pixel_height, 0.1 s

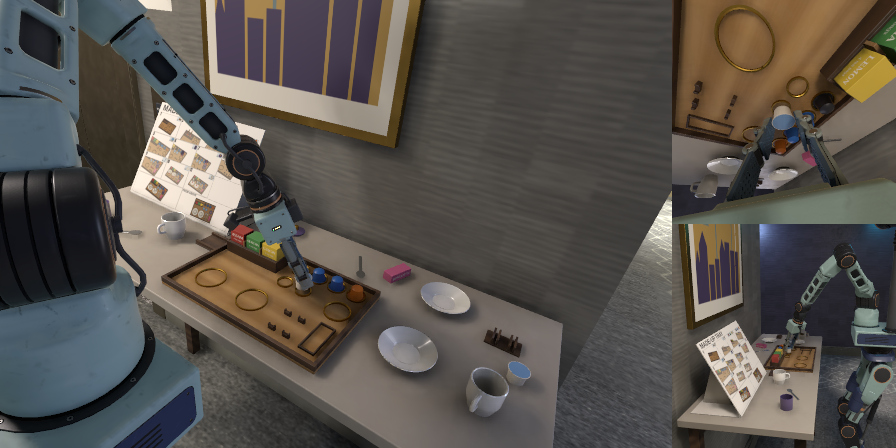R -25 464 651, 40 91 11, -26 0 96, 36. Base. Camera 521, 5 46 89, 99 -10 0

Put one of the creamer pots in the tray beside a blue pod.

R301274053500501500495 B500500500
